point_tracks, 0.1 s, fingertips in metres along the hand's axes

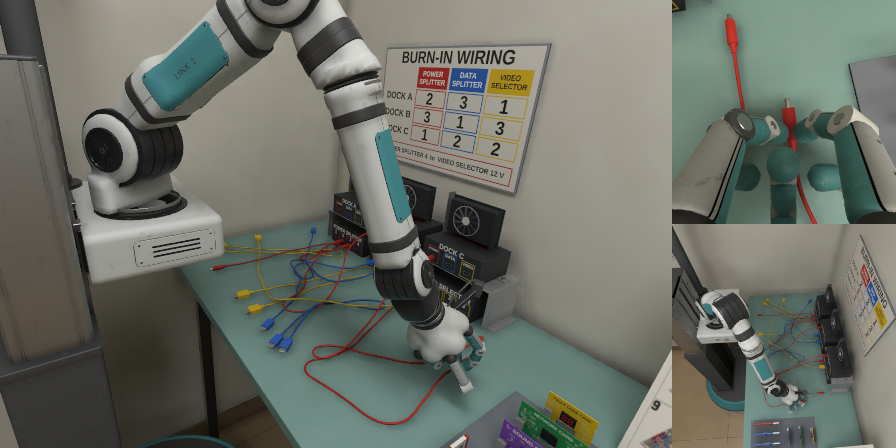R 216 250 693, 47 70 54, -38 71 -59, 21, tips 0 -7 141, 17 4 141, 16 22 108, 12 -17 94, -26 -8 109. Base. Camera 1305, 6 -93 -36
0: (432.6, 324.3, 0.628)
1: (456.9, 351.2, 0.705)
2: (452.6, 372.1, 0.681)
3 thumb: (0.000, -0.007, 0.141)
4 index: (0.017, 0.004, 0.141)
5 middle: (0.016, 0.022, 0.108)
6 ring: (0.012, -0.017, 0.094)
7 little: (-0.026, -0.008, 0.109)
base: (0.000, 0.000, 0.000)

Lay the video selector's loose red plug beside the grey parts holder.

0: (432.1, 336.7, 0.630)
1: (458.9, 365.8, 0.700)
2: (453.5, 384.9, 0.679)
3 thumb: (0.000, 0.002, 0.135)
4 index: (0.002, -0.004, 0.134)
7 little: (-0.026, -0.009, 0.108)
